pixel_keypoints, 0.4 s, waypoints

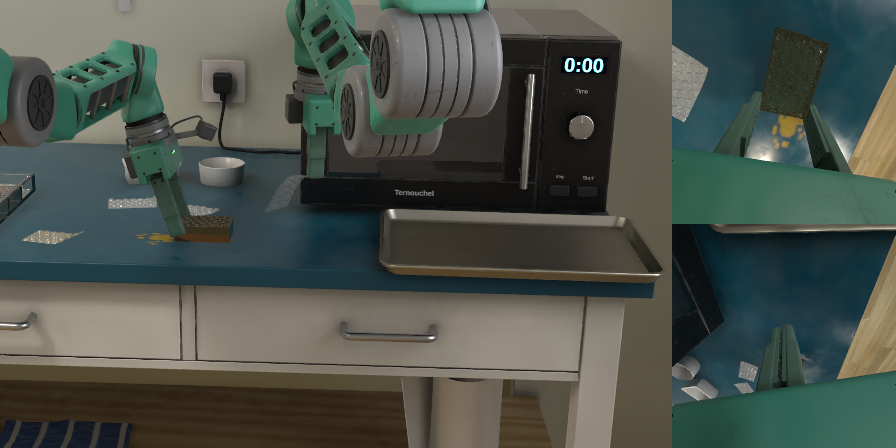R -31 -65 1654, -4 92 38, 20 38 -90, 1. L -231 5 1672, 27 92 28, -3 30 -95, 53. Camera 1425, 2 -95 -30

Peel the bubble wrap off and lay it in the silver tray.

R541322491537440486538444488 L320391500342514501349493499
